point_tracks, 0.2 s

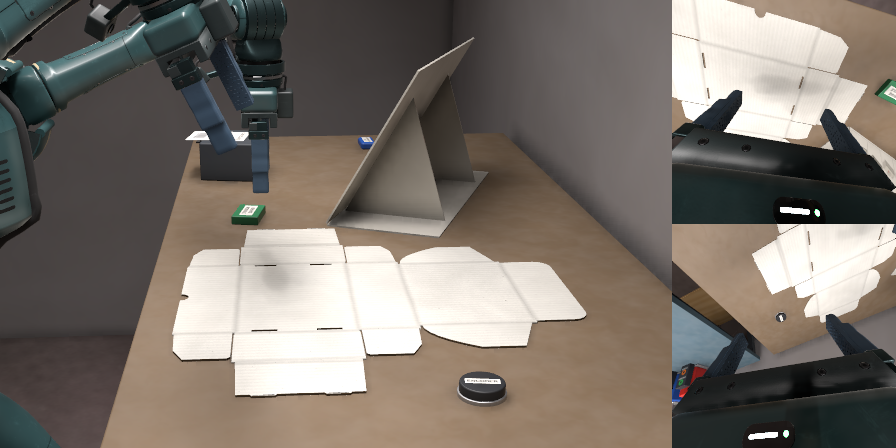R -103 -107 961, 41 82 40, 5 -45 89, 110. L -102 -71 1323, 0 95 31, -6 -31 95, 110. Base. Camera 500, 0 -95 -31
0: (174.0, 5.8, 0.914)
1: (220.6, 140.6, 0.903)
2: (240.3, 94.0, 1.019)
10: (258.3, 83.9, 1.286)
11: (261.1, 159.5, 1.385)
12: (259.7, 183.9, 1.262)
base: (0.000, 0.000, 0.000)

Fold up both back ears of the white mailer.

0: (183.6, 15.3, 0.921)
1: (228.3, 149.6, 0.911)
2: (246.8, 102.8, 1.027)
10: (263.9, 86.7, 1.293)
11: (266.3, 162.0, 1.391)
12: (265.4, 186.2, 1.267)
